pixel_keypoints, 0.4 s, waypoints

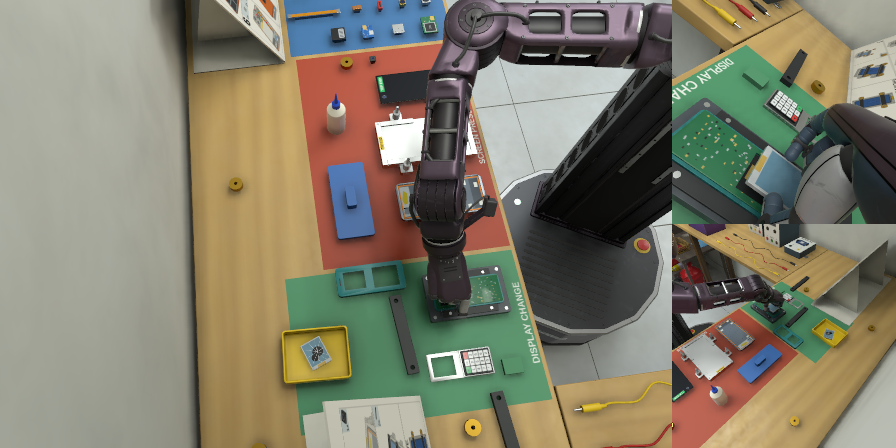R 199 114 885, 12 36 93, 14 92 -37, 20, tips 14 16 91, 14 60 92, 5 37 53, -8 35 47, -19 35 43. Base. Camera 901, -1 -37 -93

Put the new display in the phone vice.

R623571507615589503618610509t500507498i501491497m500500500r500501499l501500500 B500500500
